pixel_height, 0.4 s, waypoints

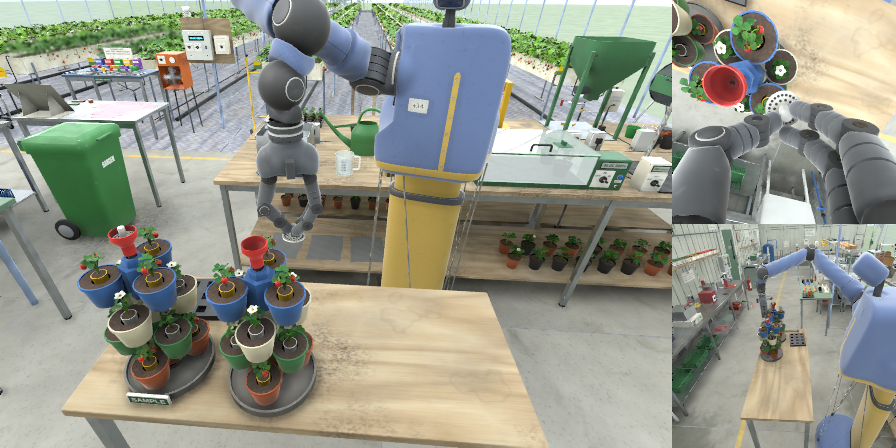R -84 384 594, 1 100 0, 98 -1 20, 0, tips 0 -13 176, 15 15 178, -15 5 176. Base. Camera 895, 0 54 84, 100 -1 0

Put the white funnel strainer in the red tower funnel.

R248210538500500501499t500505498i500491496m500501501 B500500500
